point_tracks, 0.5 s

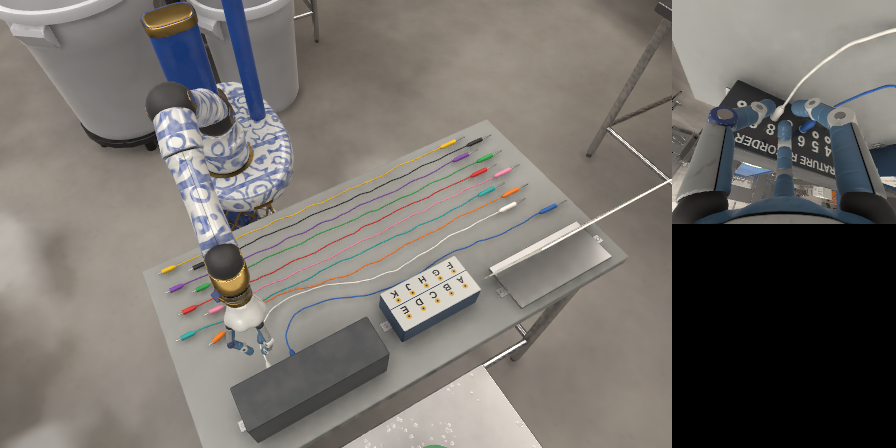R -175 273 1079, 17 81 57, 91 -35 21, 22, tips 0 -20 146, 16 10 146, -16 10 146. Base. Camera 2007, -4 -56 -83
0: (242.0, 307.1, 1.011)
1: (248.2, 348.6, 1.075)
2: (265.9, 341.1, 1.084)
3: (0.000, -0.020, 0.146)
4: (0.016, 0.010, 0.146)
5: (-0.016, 0.010, 0.146)
base: (0.000, 0.000, 0.000)

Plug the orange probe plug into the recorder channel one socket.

0: (231.9, 303.0, 1.004)
1: (230.6, 334.0, 1.090)
2: (251.8, 336.1, 1.084)
3: (0.000, -0.023, 0.147)
4: (0.019, 0.011, 0.146)
5: (-0.020, 0.011, 0.147)
